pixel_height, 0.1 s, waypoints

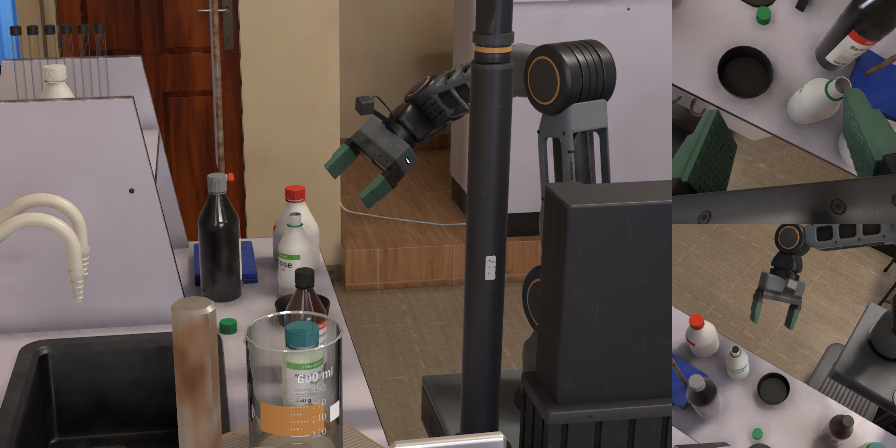R 20 512 1748, -71 64 -29, -61 -36 71, 79. Camera 721, 0 32 95, 100 1 0

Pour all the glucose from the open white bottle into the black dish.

R352196179480520516500
